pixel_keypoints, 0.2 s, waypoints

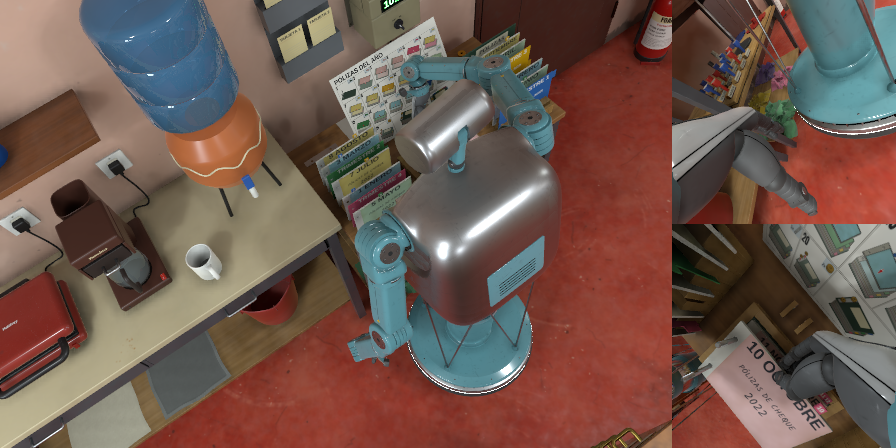R 326 -307 1860, 56 82 -9, -20 24 95, 0, tips 19 52 118, 22 66 128, 4 63 127. L 152 427 1956, 12 58 80, -36 78 -51, 96, tips 15 12 123, 21 -106 124, 4 -106 125. Base. Camera 2327, -17 -47 -87

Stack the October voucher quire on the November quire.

R575323506598363504595369509t501513492i499492498m500494498 L540657500t500500500 B500500500
